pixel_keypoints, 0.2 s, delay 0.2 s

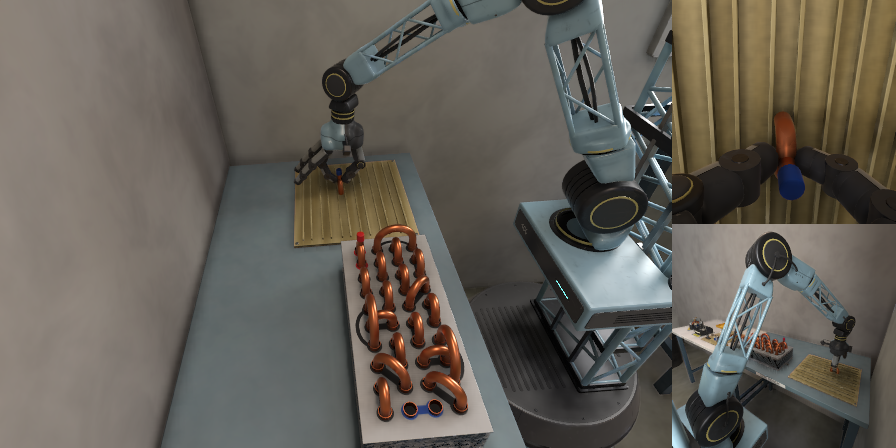R 13 -137 1126, -2 75 66, -100 3 -6, 10, tips 0 -16 176, 30 120 161, 0 17 177, -30 119 161. Base. Camera 694, -5 -75 -66

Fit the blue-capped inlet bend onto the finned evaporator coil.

R504348466507407468499407469t500512495i500487508m500481492r500488509 B500500500
